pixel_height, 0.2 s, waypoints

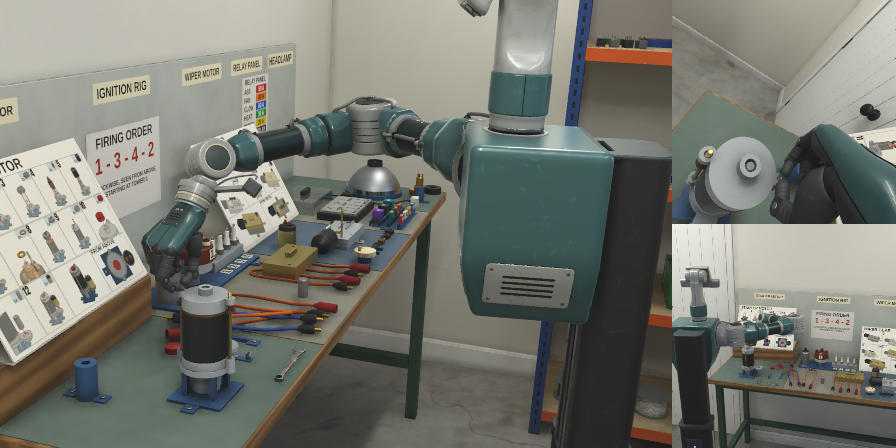R -238 478 1210, 0 100 1, -50 1 -87, 0, tips 18 35 106, 19 54 108, 7 44 64, -10 41 58, -21 40 53. Base. Camera 656, 1 28 96, 100 -4 0

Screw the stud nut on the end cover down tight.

R177289178499538501500t501510495i503489493m500501499r500501498l500501499 B500500500
